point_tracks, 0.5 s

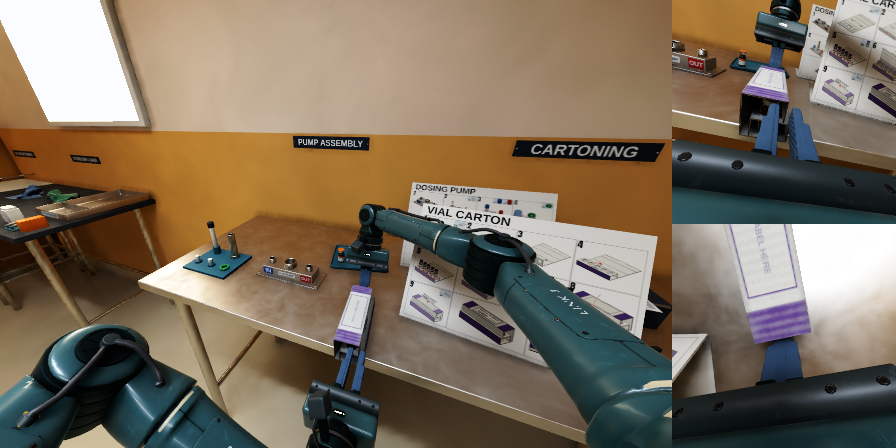R 77 184 621, -11 99 9, -96 -13 26, 0. L 38 258 432, 31 -39 87, 95 13 -28, 13. Base. Camera 461, 0 -91 -41
0: (368.1, 246.9, 0.610)
1: (366.3, 290.1, 0.618)
2: (359.2, 288.6, 0.623)
10: (335.4, 431.5, 0.328)
11: (363.0, 359.5, 0.427)
12: (346.3, 354.4, 0.436)
base: (0.000, 0.000, 0.000)

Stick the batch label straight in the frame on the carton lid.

0: (372.6, 228.5, 0.593)
1: (370.8, 273.1, 0.601)
2: (363.5, 271.7, 0.607)
10: (291.9, 435.9, 0.294)
11: (332.8, 356.6, 0.394)
12: (315.5, 351.2, 0.403)
